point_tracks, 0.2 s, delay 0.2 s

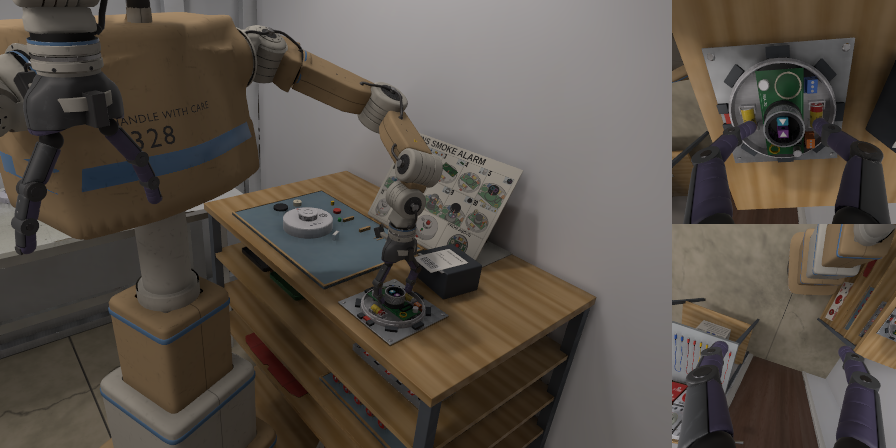R -255 -11 537, -5 89 45, 56 -35 75, 126, tips 0 -74 146, 0 74 147. L 136 158 1161, -4 89 45, 81 -24 53, 66, tips 0 42 146, 0 -41 146. Base. Camera 707, 5 -89 -45
0: (74.2, 99.7, 0.483)
1: (25.5, 238.3, 0.482)
2: (152.1, 191.6, 0.592)
3: (0.000, -0.074, 0.146)
4: (0.000, 0.074, 0.147)
10: (399.2, 246.3, 1.107)
11: (407.9, 286.0, 1.184)
12: (379.9, 297.5, 1.138)
13: (0.000, 0.042, 0.146)
14: (0.000, -0.041, 0.146)
base: (0.000, 0.000, 0.000)

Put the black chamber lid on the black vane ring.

0: (74.1, 99.8, 0.483)
1: (25.4, 238.4, 0.482)
2: (152.1, 191.6, 0.592)
10: (400.7, 235.4, 1.095)
11: (409.4, 276.2, 1.172)
12: (381.1, 287.5, 1.126)
